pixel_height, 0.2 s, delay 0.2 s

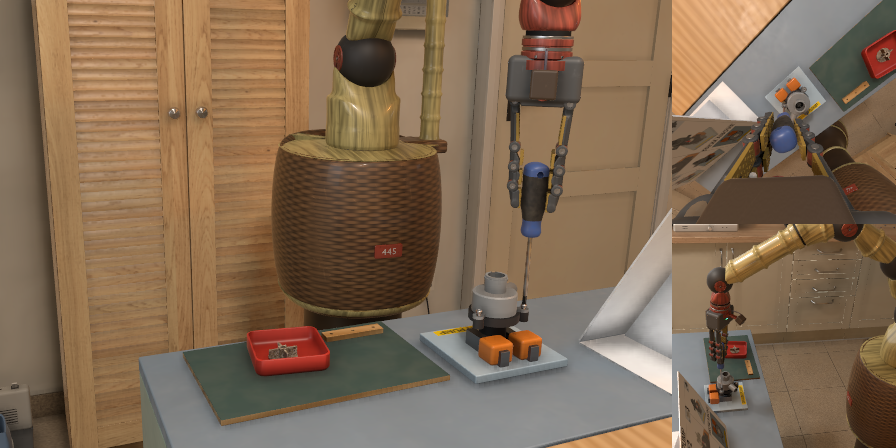R 269 206 962, 0 100 0, -96 0 27, 31. Base. Camera 445, 0 26 97, 100 -2 0

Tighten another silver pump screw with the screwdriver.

R531194235499609500490 B500500500
